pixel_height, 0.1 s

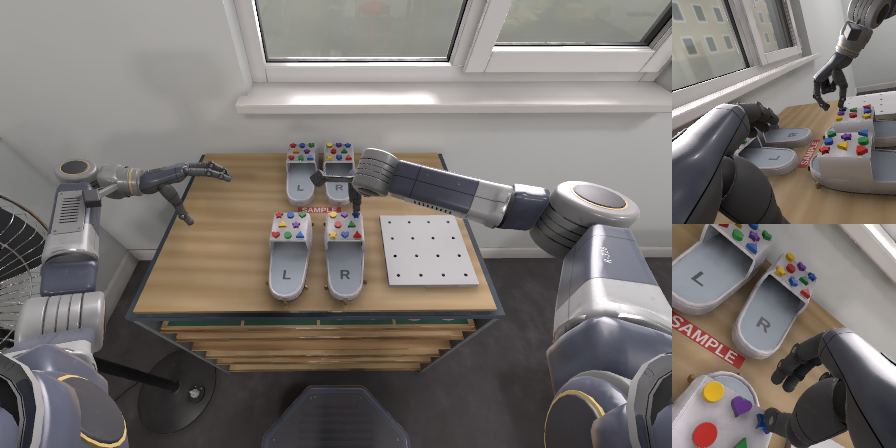R 51 519 472, 0 100 1, -1 -1 100, 23, tips 15 27 124, 23 66 126, 7 66 126, -10 40 66, -22 39 60. L -298 466 433, 65 76 -8, -67 53 -52, 96, tips 15 23 117, 21 -116 118, 4 -117 119, -12 -117 115, -28 -114 95. Base. Head 0 52. Camera 622, 0 79 61, 100 0 0

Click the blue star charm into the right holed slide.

R355207087500500500499t500500500i500501500m500500500l500500500 L208199157500500500499t500500500i500499499m500500500r500500500l500500500 B500500500
